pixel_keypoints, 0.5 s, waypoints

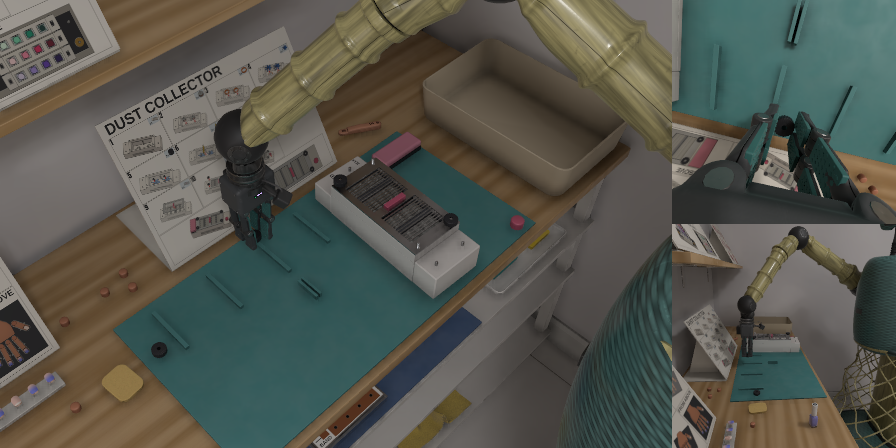R -149 11 1367, 0 65 76, -73 52 -44, 23. Base. Camera 1124, 0 -65 -76

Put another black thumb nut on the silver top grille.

R441392497446458495444470499 B500500500
